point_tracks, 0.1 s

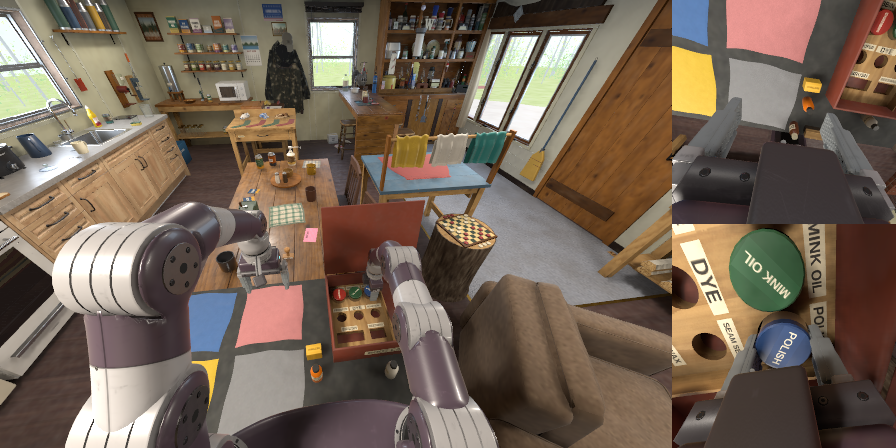R 155 297 983, -1 77 63, -13 -63 77, 56. L -194 174 638, 0 77 63, 99 -8 10, 94. Base. Camera 896, 0 -77 -63
0: (373.6, 273.5, 0.907)
1: (372.6, 298.3, 0.954)
2: (368.3, 283.5, 1.012)
10: (257.9, 255.3, 0.562)
11: (287.3, 282.0, 0.644)
12: (246.5, 286.3, 0.633)
base: (0.000, 0.000, 0.000)

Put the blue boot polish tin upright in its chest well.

0: (373.6, 273.5, 0.907)
1: (372.5, 297.9, 0.956)
2: (368.4, 284.0, 1.010)
